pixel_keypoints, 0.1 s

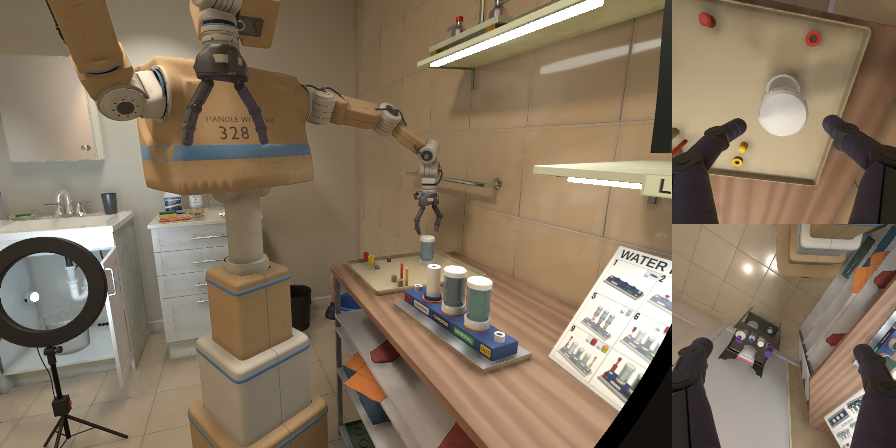R -191 -155 644, 2 98 22, 70 -17 69, 126, tips 0 -74 146, 0 74 147. L 361 22 1423, 2 97 22, 88 -13 47, 70, tips 0 44 146, 0 -43 147. Base. Camera 1286, -2 -98 -22

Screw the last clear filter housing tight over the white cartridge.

R386262500i500500500 L591464501600506503580511499t500500500i500500500 B500500500
